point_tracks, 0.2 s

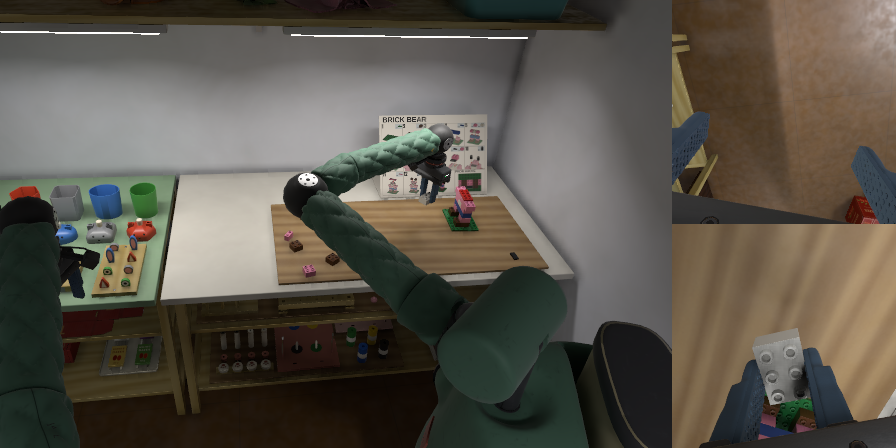R 299 -90 1739, -6 81 58, -65 -47 60, 30. L -516 167 998, -5 81 58, -18 56 -81, 110. Base. Camera 1071, 6 -81 -58
0: (432.9, 163.0, 1.670)
1: (432.6, 198.8, 1.724)
2: (421.0, 191.9, 1.754)
10: (41.9, 263.2, 0.928)
11: (36.8, 338.3, 0.945)
12: (78.6, 289.6, 1.050)
base: (0.000, 0.000, 0.000)

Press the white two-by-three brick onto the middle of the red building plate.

0: (444.0, 158.3, 1.681)
1: (439.5, 192.1, 1.744)
2: (435.5, 189.1, 1.758)
10: (41.9, 263.2, 0.928)
11: (36.9, 338.2, 0.946)
12: (78.7, 289.5, 1.050)
